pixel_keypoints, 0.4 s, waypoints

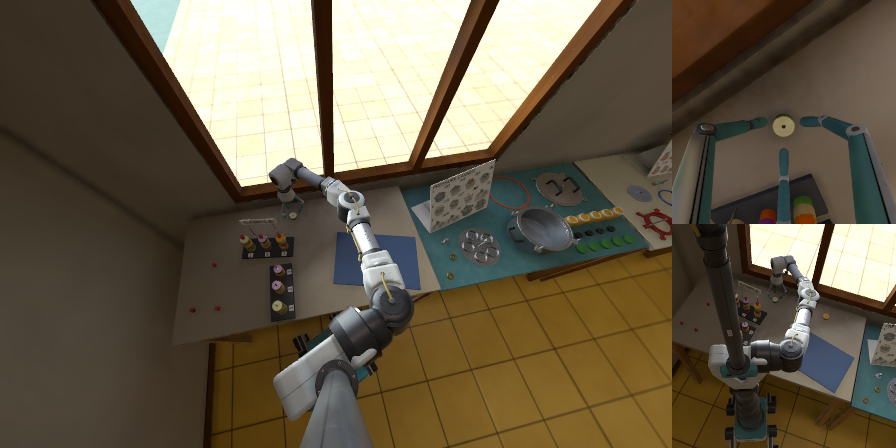R -239 -67 1221, 0 48 88, 63 68 -37, 56, tips 0 -35 200, 30 17 200, -30 17 200. Base. Camera 1094, 0 -48 -88

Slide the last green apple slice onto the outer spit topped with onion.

R451462504452474503459488504t500500500i501500500m500500500 B500500500
